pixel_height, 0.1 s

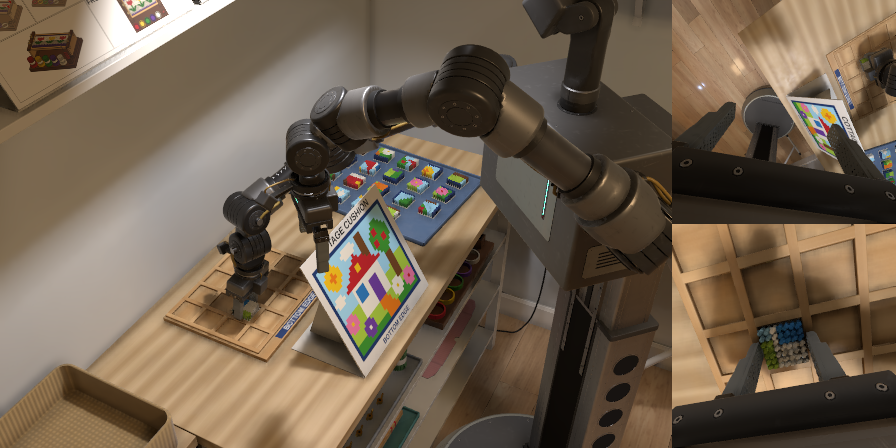R -255 1294 1354, -15 98 8, 48 0 88, 53. L -68 895 1089, 0 100 0, -29 0 96, 110. Base. Camera 1330, -2 61 79, 100 3 0

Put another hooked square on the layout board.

R245304040500500500511 L312244435 B500500500
